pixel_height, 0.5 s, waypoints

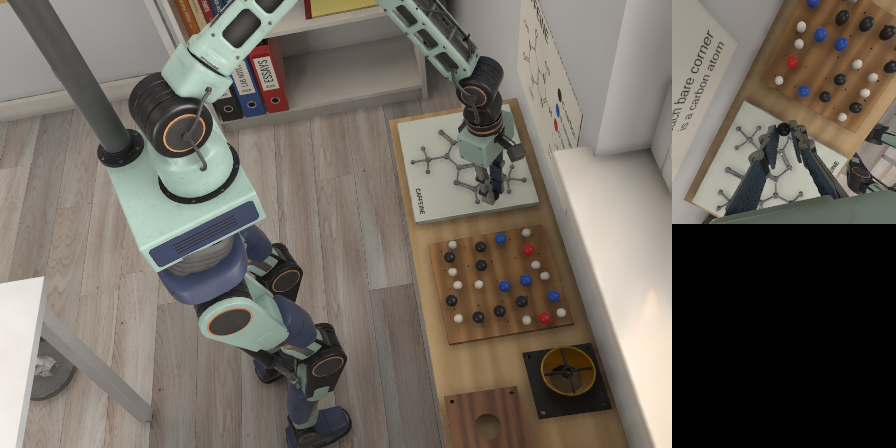R 121 1177 865, 8 99 -7, -64 0 -77, 21. Base. Camera 1260, -13 81 57, 99 16 0

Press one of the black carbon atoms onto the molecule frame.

R485141080501500500479 B500500500
